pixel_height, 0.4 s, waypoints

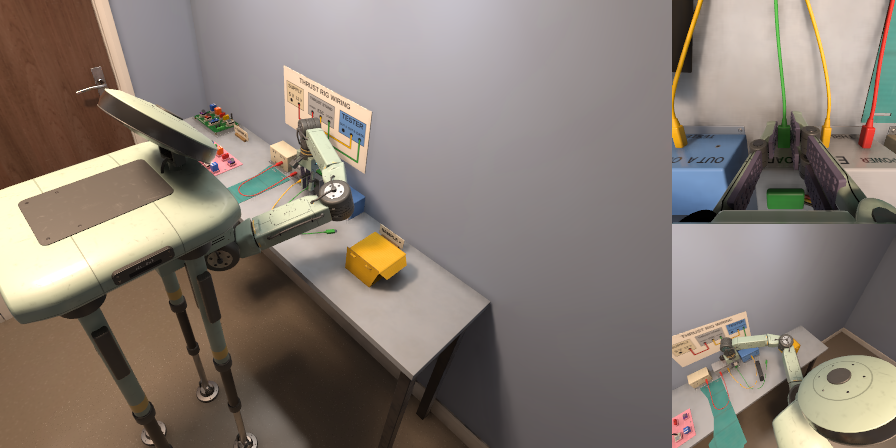R -55 993 1316, 0 100 0, -68 0 74, 16. Base. Camera 1044, 3 67 74, 100 -5 0

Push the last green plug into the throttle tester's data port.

R308182060500499499513 B500500500
